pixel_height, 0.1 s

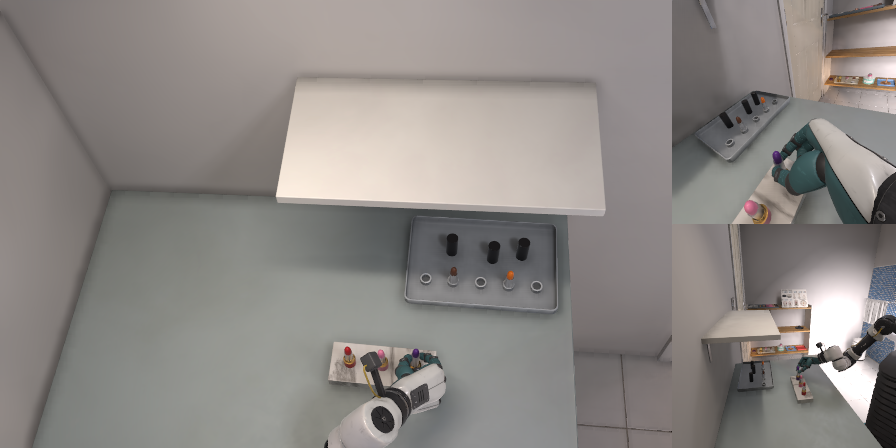R 16 1353 540, -11 70 71, 99 2 14, 3, tips 17 35 124, 16 60 126, 7 45 63, -10 43 56, -22 42 51. Base. Camera 1438, -8 85 52, 100 10 0

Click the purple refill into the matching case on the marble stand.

R414361073500500500497t504534483i507466481m500500501r500500501l500500501 B500500500
